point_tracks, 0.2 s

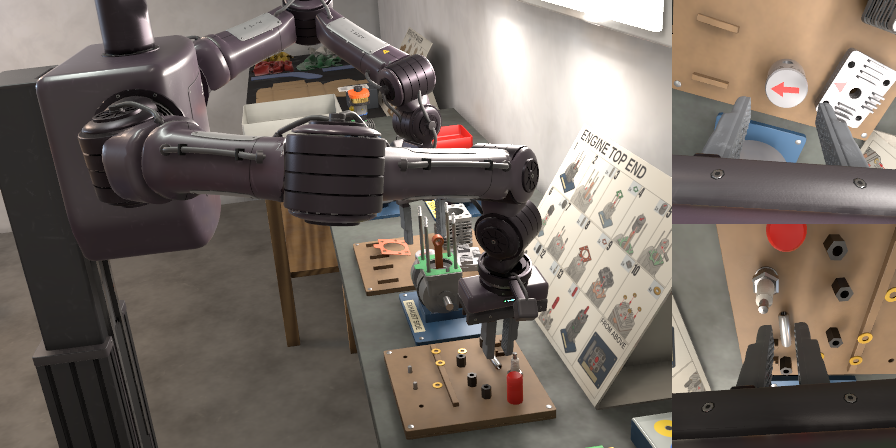R 230 174 1079, 6 82 57, -98 17 -13, 17. L 162 17 1385, 11 93 36, 95 -20 24, 53. Base. Camera 630, -11 -92 -38
0: (502.5, 280.0, 1.011)
1: (509.3, 343.3, 1.082)
2: (484.6, 348.2, 1.077)
10: (419.4, 169.4, 1.342)
11: (442.4, 228.2, 1.394)
12: (405.3, 236.6, 1.376)
base: (0.000, 0.000, 0.000)

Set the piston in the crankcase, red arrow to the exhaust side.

0: (502.4, 279.9, 1.011)
1: (509.3, 343.2, 1.082)
2: (484.5, 348.1, 1.077)
10: (419.6, 177.7, 1.351)
11: (442.1, 235.0, 1.406)
12: (405.5, 243.8, 1.387)
